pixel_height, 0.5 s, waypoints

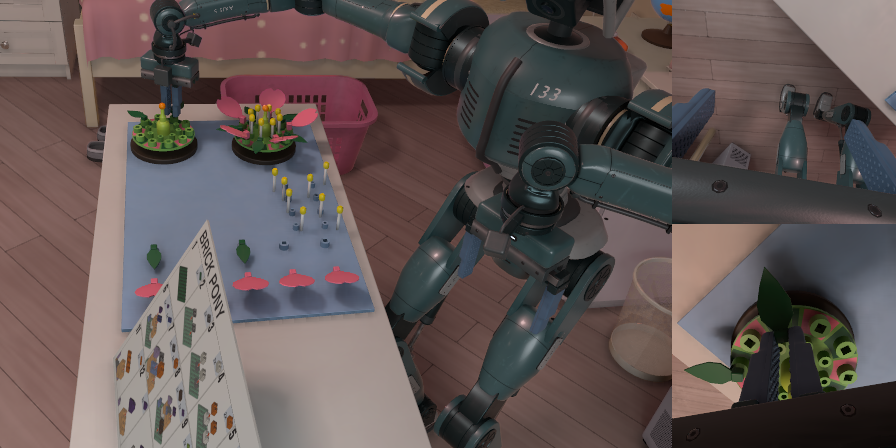R -278 782 1367, 0 100 -1, 97 0 -24, 10. L 271 600 656, 0 100 0, -64 0 77, 110. Base. Camera 858, 6 61 79, 99 -10 0

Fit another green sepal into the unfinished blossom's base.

R172114062500500500490 L500293257 B500500500
